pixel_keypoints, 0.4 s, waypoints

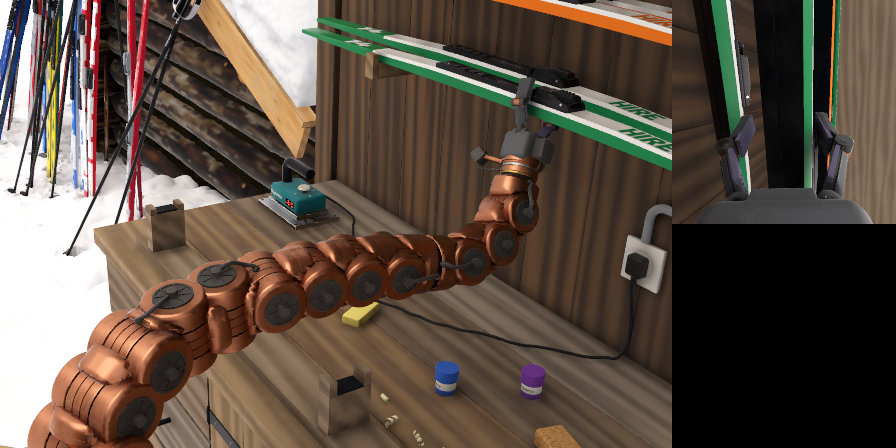R 357 -227 1520, 29 -94 18, -69 -34 -64, 76. Camera 903, 3 -91 -41

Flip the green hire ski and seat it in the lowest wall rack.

R670421494704350498677310500
